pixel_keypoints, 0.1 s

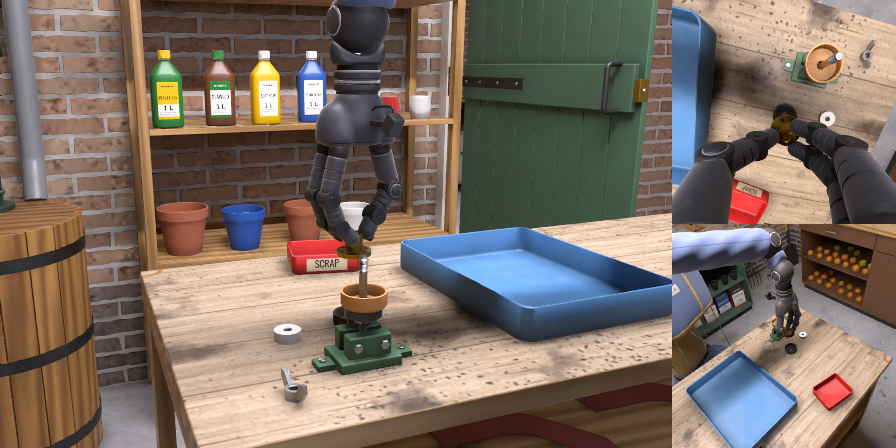R 26 4 879, 0 97 24, -86 12 -50, 11, tips 0 -18 176, 15 16 178, -15 16 178. Camera 352, 0 -97 -24

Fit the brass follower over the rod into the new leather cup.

R521328458527468456514470463t500510496i500491497m500493497
